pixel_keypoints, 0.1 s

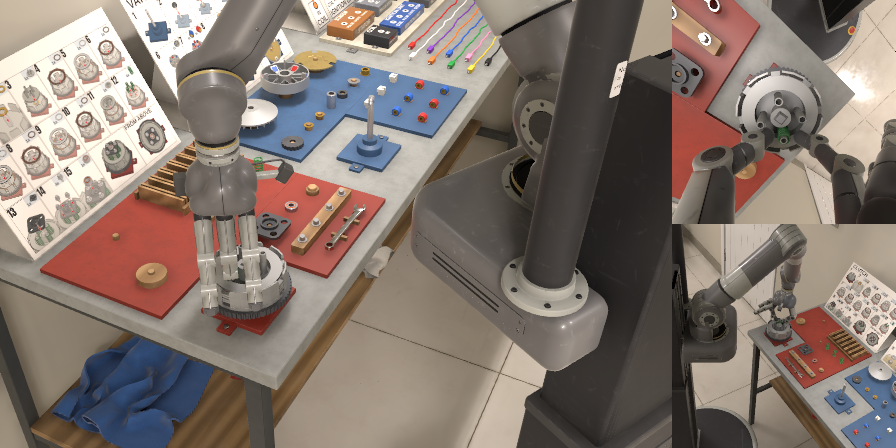R -160 51 1173, 1 83 56, 16 55 -82, 25, tips 0 -25 176, 30 125 157, 0 23 178, -30 124 157. Base. Camera 862, 1 -79 -61

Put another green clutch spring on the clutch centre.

R385431491391521493393549490t500500500i500500500m500500500 B500500500
